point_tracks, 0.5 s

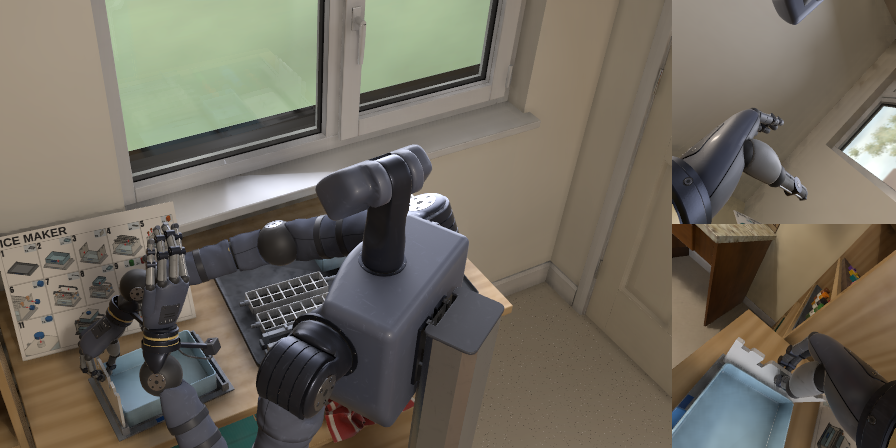R -503 322 1801, -5 77 64, -83 32 -45, 1, tips 16 39 124, 24 55 125, 6 55 125, -10 43 56, -22 42 51. L -302 38 1418, -35 -88 31, -52 46 72, 96, tips 15 12 123, 21 -106 124, 4 -106 125, -13 -107 122, -28 -104 102. Base. Camera 1532, 3 -77 -64
0: (95.9, 333.3, 1.725)
1: (108.1, 369.2, 1.806)
2: (98.8, 373.2, 1.796)
3: (0.016, 0.039, 0.124)
4: (0.024, 0.055, 0.125)
5: (0.006, 0.055, 0.125)
6: (-0.010, 0.043, 0.056)
7: (-0.022, 0.042, 0.051)
10: (178.7, 309.3, 1.380)
11: (146.7, 259.5, 1.460)
12: (171.3, 229.6, 1.376)
13: (0.015, 0.012, 0.123)
14: (0.021, -0.106, 0.124)
15: (0.004, -0.106, 0.125)
16: (-0.013, -0.107, 0.122)
17: (-0.028, -0.104, 0.102)
base: (0.000, 0.000, 0.000)

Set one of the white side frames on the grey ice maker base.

0: (96.4, 333.7, 1.725)
1: (110.3, 368.8, 1.808)
2: (97.4, 374.2, 1.795)
3: (0.016, 0.034, 0.125)
4: (0.024, 0.060, 0.126)
5: (0.006, 0.060, 0.126)
6: (-0.010, 0.042, 0.056)
7: (-0.021, 0.041, 0.052)
10: (178.9, 309.2, 1.380)
11: (146.9, 259.4, 1.460)
12: (171.5, 229.6, 1.376)
